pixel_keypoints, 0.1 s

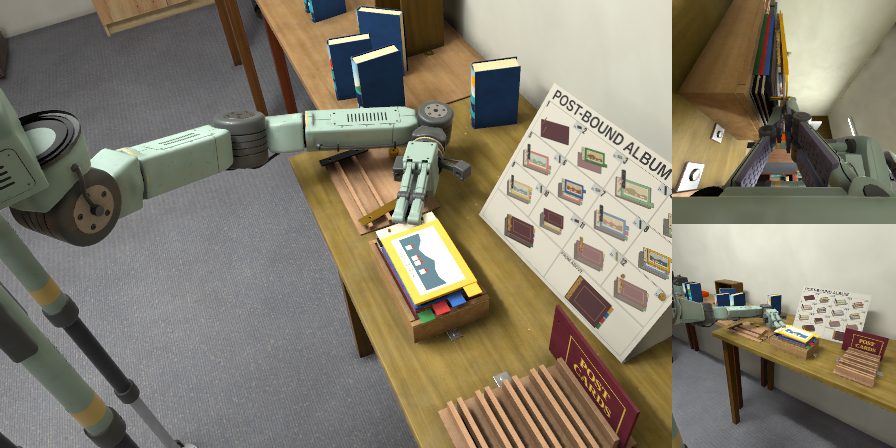R 117 -10 1025, -28 72 -64, -15 -69 -71, 2. Camera 817, -15 -69 -71

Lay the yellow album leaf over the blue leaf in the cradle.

R584417500571494498570484501
